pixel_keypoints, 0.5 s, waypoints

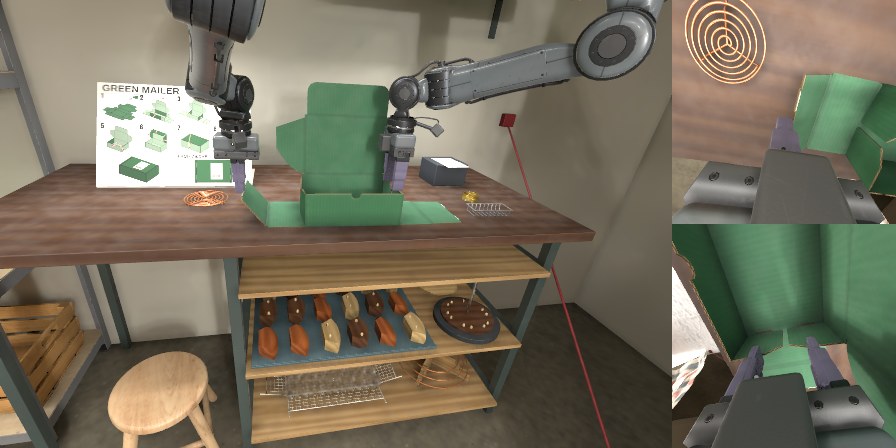R 145 -110 822, -6 90 43, -15 -44 89, 61. L -228 -88 768, -7 88 46, 98 -1 18, 0. Base. Camera 336, 6 -90 -43

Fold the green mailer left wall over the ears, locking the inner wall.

R563371502563450497552433505 L427354504438431505420431500 B500500500
